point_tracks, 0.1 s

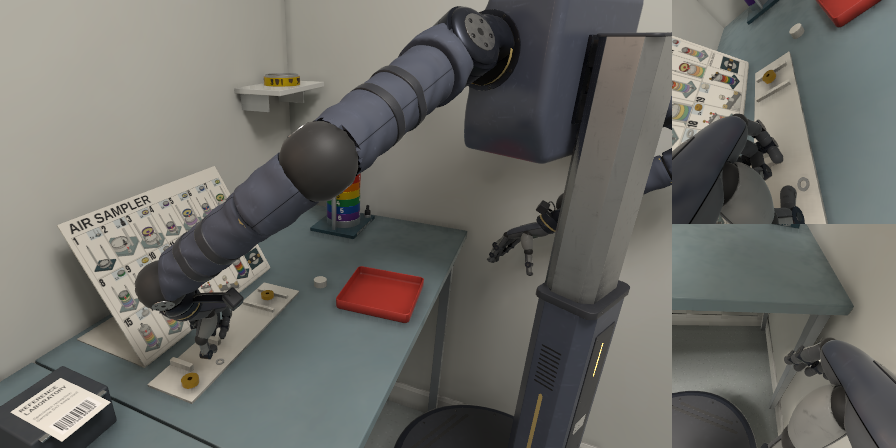R 480 112 1210, -25 96 11, -59 -24 77, 96, tips 15 -12 123, 21 106 124, 4 106 125, -13 107 122, -28 104 102. L -220 227 815, 1 92 40, -18 40 -90, 14, tips 17 -26 107, 17 -68 108, 6 -43 74, -10 -40 66, -21 -39 59. Camera 572, -1 -92 -40
0: (521.7, 221.6, 1.196)
1: (528.5, 270.3, 1.165)
2: (490.8, 257.2, 1.254)
3: (0.015, -0.012, 0.123)
4: (0.021, 0.106, 0.124)
5: (0.004, 0.106, 0.125)
6: (-0.013, 0.107, 0.122)
7: (-0.028, 0.104, 0.102)
10: (208.2, 290.0, 0.767)
11: (212.6, 351.2, 0.800)
12: (220.3, 339.3, 0.830)
13: (0.017, -0.026, 0.107)
14: (0.017, -0.068, 0.108)
15: (0.006, -0.043, 0.074)
16: (-0.010, -0.040, 0.066)
17: (-0.021, -0.039, 0.059)

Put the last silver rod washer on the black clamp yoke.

0: (521.8, 221.6, 1.196)
1: (528.5, 270.3, 1.165)
2: (490.9, 257.2, 1.254)
10: (208.7, 294.5, 0.770)
11: (212.5, 355.5, 0.802)
12: (220.4, 343.6, 0.833)
13: (0.017, -0.027, 0.107)
16: (-0.010, -0.040, 0.065)
